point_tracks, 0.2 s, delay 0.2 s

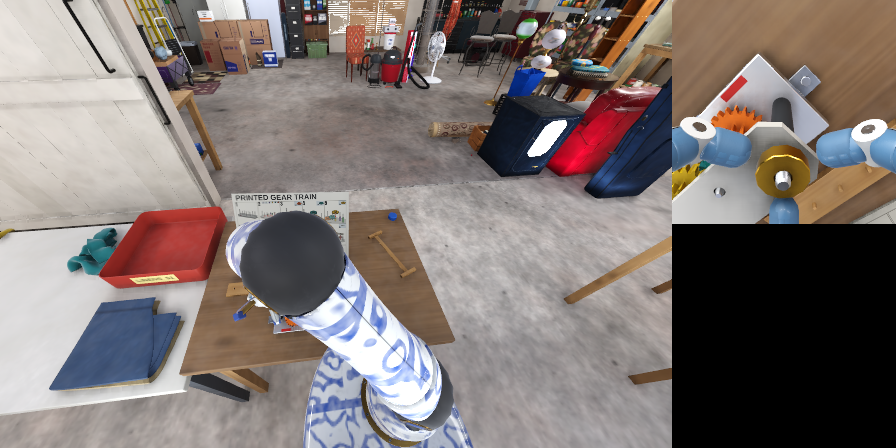R -186 253 689, -1 67 74, -38 -69 62, 42, tips 0 -29 132, 25 14 132, -25 14 132. Base. Camera 779, 0 -68 -73
0: (265.7, 287.5, 0.600)
1: (276.6, 314.6, 0.670)
2: (272.3, 296.2, 0.708)
3: (0.000, -0.029, 0.132)
4: (0.025, 0.014, 0.132)
5: (-0.025, 0.014, 0.132)
base: (0.000, 0.000, 0.000)

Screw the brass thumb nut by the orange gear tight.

0: (265.8, 287.6, 0.600)
1: (283.9, 307.7, 0.685)
2: (265.0, 303.4, 0.693)
3: (0.000, -0.030, 0.132)
4: (0.025, 0.015, 0.132)
